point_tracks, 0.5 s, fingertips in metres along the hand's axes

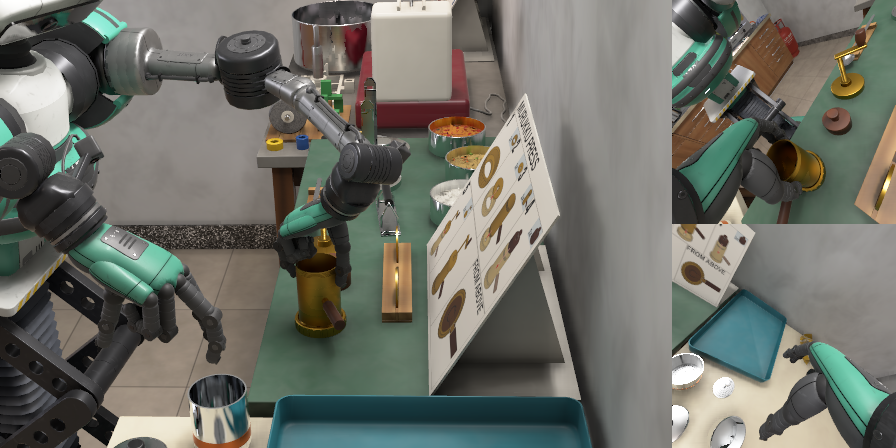R -178 118 1035, 4 89 45, 98 5 -20, 96, tips 15 -12 123, 24 105 124, 6 106 125, -10 40 66, -21 39 60. L -26 67 1464, 5 89 46, 83 22 -51, 58, tips 15 -9 124, 25 -82 125, 6 -82 125, -10 -42 56, -22 -42 51. Camera 803, -4 -89 -45
0: (142.6, 234.4, 0.981)
1: (104.0, 336.2, 1.047)
2: (213.0, 344.9, 1.023)
3 thumb: (0.015, -0.012, 0.123)
4 index: (0.024, 0.105, 0.124)
5 middle: (0.006, 0.106, 0.125)
6 ring: (-0.010, 0.040, 0.066)
7 little: (-0.021, 0.039, 0.060)
10: (312.1, 194.4, 1.409)
11: (339.9, 277.2, 1.444)
12: (294.4, 263.9, 1.484)
13 thumb: (0.015, -0.009, 0.124)
14 index: (0.025, -0.082, 0.125)
15 middle: (0.006, -0.082, 0.125)
16 ring: (-0.010, -0.042, 0.056)
17 little: (-0.022, -0.042, 0.051)

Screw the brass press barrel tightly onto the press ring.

0: (143.1, 234.8, 0.982)
1: (104.3, 336.5, 1.047)
2: (213.3, 345.3, 1.024)
4 index: (0.024, 0.106, 0.124)
5 middle: (0.005, 0.106, 0.125)
6 ring: (-0.010, 0.041, 0.066)
10: (312.2, 194.9, 1.409)
11: (346.0, 263.7, 1.479)
12: (285.8, 278.3, 1.449)
13 thumb: (0.015, -0.004, 0.125)
14 index: (0.024, -0.089, 0.125)
15 middle: (0.006, -0.091, 0.125)
16 ring: (-0.010, -0.041, 0.062)
17 little: (-0.021, -0.040, 0.057)
